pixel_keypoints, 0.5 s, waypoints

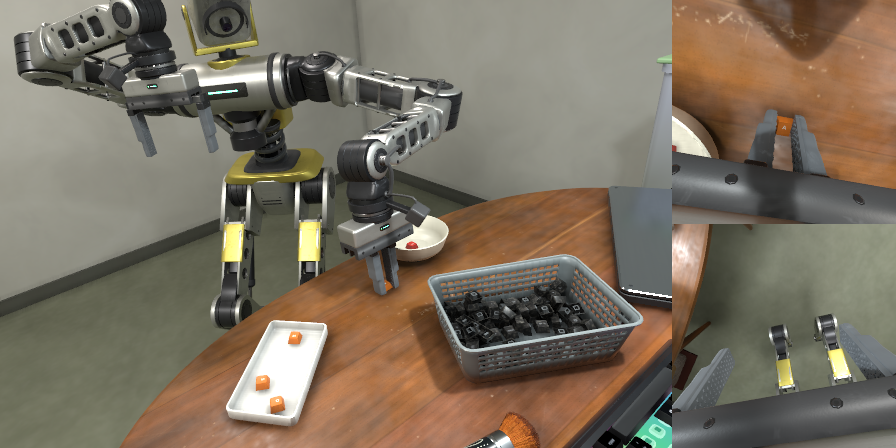R -269 -134 726, 13 87 47, -98 3 22, 110. L 82 97 689, 20 91 36, -82 36 -45, 17. Camera 432, -13 -87 -47

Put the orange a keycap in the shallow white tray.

R322276500 L531465474539572481549564470
